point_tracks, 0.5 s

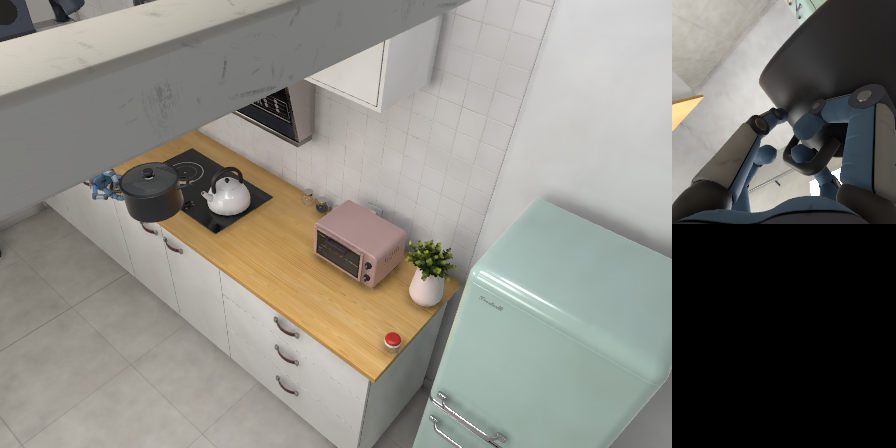R -761 -99 1850, 76 61 -23, 31 -65 -70, 11, tips 0 -4 148, 23 0 108, 0 24 109, -23 0 108. Base. Camera 1680, 6 -75 -66
0: (97.9, 175.0, 1.877)
1: (120.0, 197.9, 1.861)
2: (120.2, 191.9, 1.839)
3: (0.000, -0.004, 0.148)
4: (0.023, 0.000, 0.108)
5: (0.000, 0.024, 0.109)
6: (-0.023, 0.000, 0.108)
base: (0.000, 0.000, 0.000)

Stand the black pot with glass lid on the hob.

0: (98.1, 174.9, 1.877)
1: (120.5, 197.0, 1.858)
2: (120.4, 191.4, 1.837)
3: (0.000, -0.003, 0.148)
4: (0.022, 0.002, 0.110)
5: (-0.008, 0.022, 0.095)
base: (0.000, -0.002, -0.001)
